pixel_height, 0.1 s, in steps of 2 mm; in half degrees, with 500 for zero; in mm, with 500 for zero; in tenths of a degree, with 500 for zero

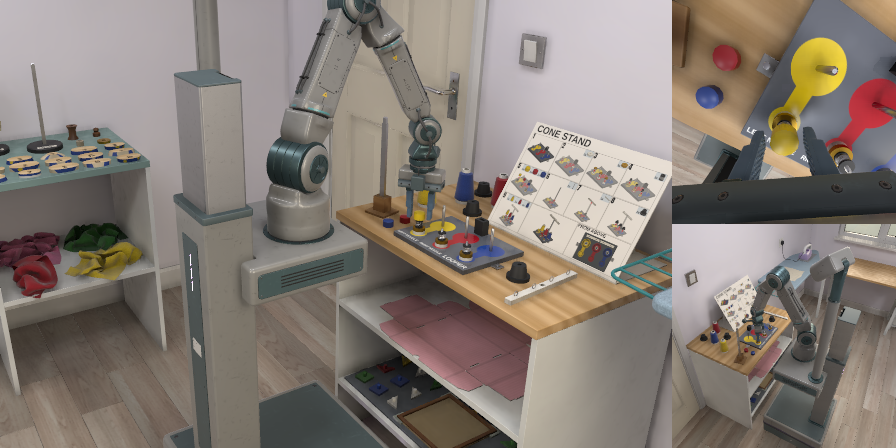R 223 696 1711, 0 100 0, 93 0 -37, 41. Base. Camera 1524, 0 39 92, 100 -1 0

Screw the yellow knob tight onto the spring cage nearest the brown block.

R419212414500447500500 B500500500
